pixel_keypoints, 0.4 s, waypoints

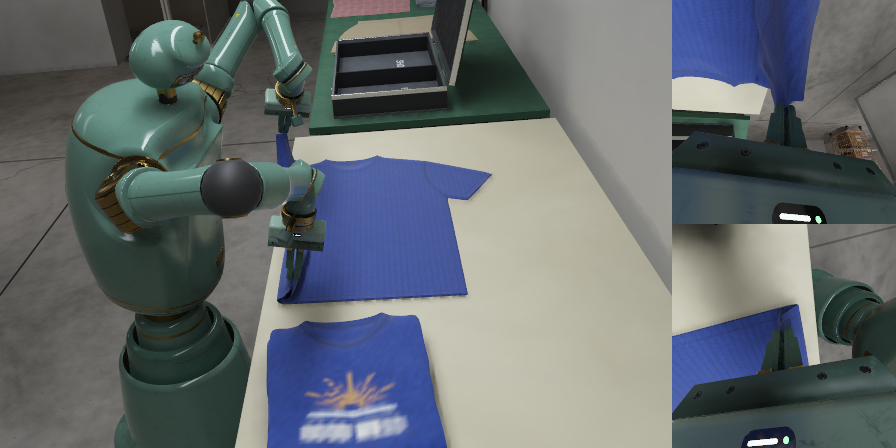R -88 101 1433, -11 86 50, -99 -10 -4, 4. L -135 -250 1788, -16 50 85, -99 -6 -16, 3. Base. Camera 864, -9 -86 -50

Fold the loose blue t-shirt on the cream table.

R461498500461573500453571501 L455312503446358502452359502 B500500500
